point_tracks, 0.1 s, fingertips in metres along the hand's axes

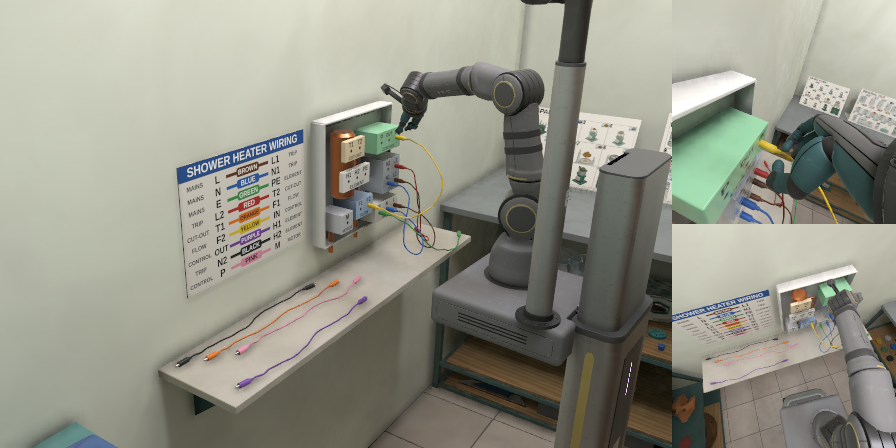R 185 -254 1887, -38 68 63, 63 -32 71, 7, tips 15 25 90, 15 54 92, 6 36 62. Base. Camera 835, 1 -93 -37
0: (421.7, 97.1, 1.811)
1: (399.1, 132.6, 1.877)
2: (404.6, 130.4, 1.896)
3 thumb: (0.015, 0.025, 0.090)
4 index: (0.015, 0.054, 0.092)
5 middle: (0.006, 0.036, 0.062)
base: (0.000, 0.000, 0.000)

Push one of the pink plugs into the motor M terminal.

0: (410.7, 96.8, 1.784)
1: (395.7, 138.0, 1.841)
2: (400.6, 135.2, 1.861)
3 thumb: (0.014, 0.025, 0.091)
4 index: (0.015, 0.053, 0.092)
5 middle: (0.006, 0.037, 0.062)
